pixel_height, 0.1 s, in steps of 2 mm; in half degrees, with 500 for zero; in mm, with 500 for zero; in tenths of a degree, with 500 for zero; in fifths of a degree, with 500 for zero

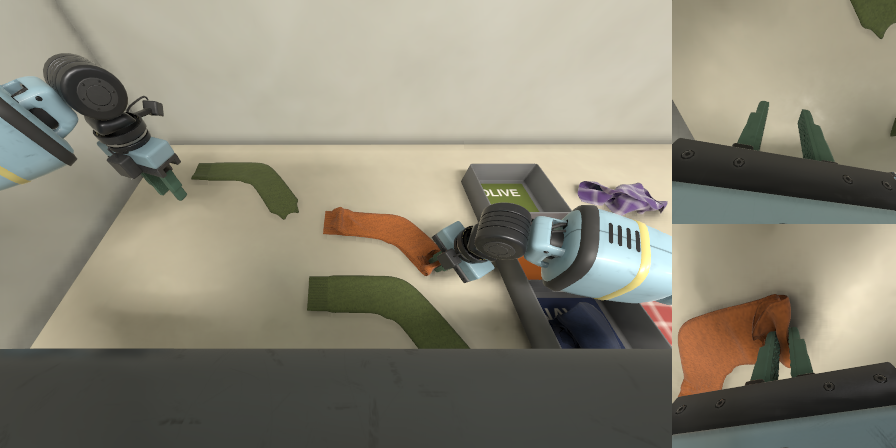R 242 528 269, -13 97 21, 48 25 -84, 13. L -344 372 357, 1 100 1, 94 -1 -33, 36. Base. Head 0 54. Camera 1346, 0 81 59, 100 0 0

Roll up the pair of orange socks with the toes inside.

R436262408500500500493 L170190487 B500500500
